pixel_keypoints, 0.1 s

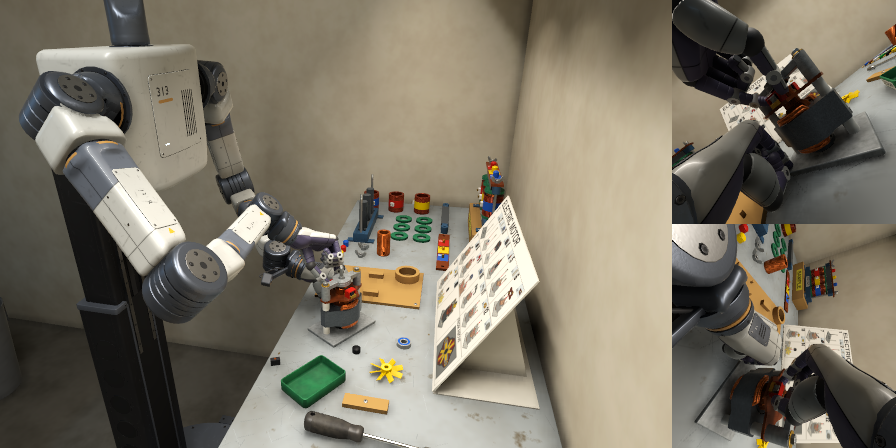R -8 126 1052, 43 90 -6, 73 -31 61, 7, tips 15 30 124, 16 60 125, 7 44 69, -10 40 61, -21 40 55. L 29 198 1127, 58 81 7, -71 47 53, 0, tips 21 -44 81, 18 -45 124, 6 -44 75, -10 -40 66, -22 -39 59. Base. Camera 644, -1 -92 -39

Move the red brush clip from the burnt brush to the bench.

R474509500493582502499577498t505538482i508464479m500500498r500500498l500500498 L483565505508626506513622506t500500500i503512494m500500500r500500500l500500500 B500500500
